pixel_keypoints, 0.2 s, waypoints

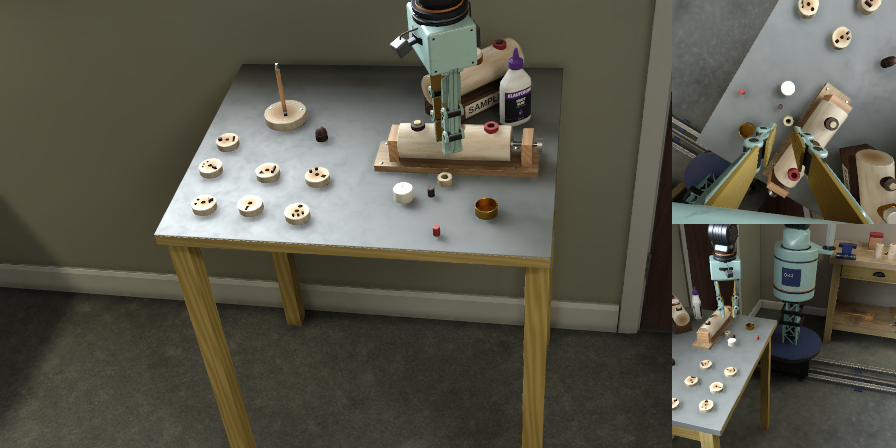R 197 -158 1673, 13 75 65, -24 -61 75, 32. Camera 1109, -12 -75 -65

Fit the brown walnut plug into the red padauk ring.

R593305501602402501591378501
